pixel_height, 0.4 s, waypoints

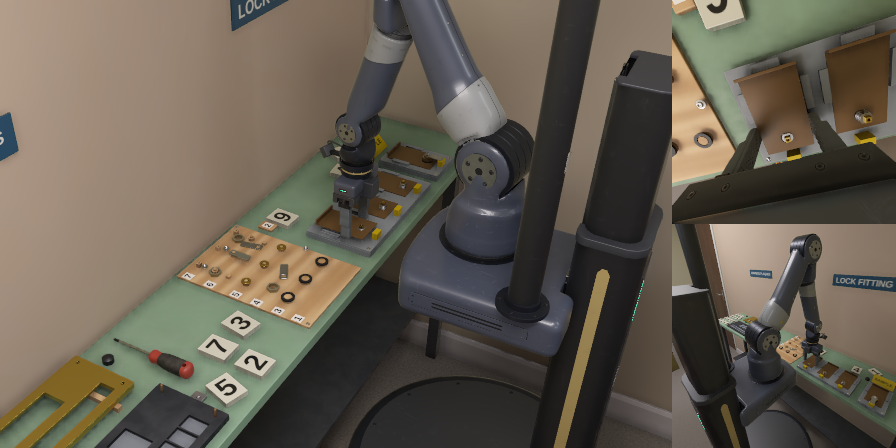R 59 977 1433, 0 100 0, 48 0 88, 68. Base. Camera 1008, 1 57 82, 100 -2 0

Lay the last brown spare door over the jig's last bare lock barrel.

R353224023499501499490 B500500501
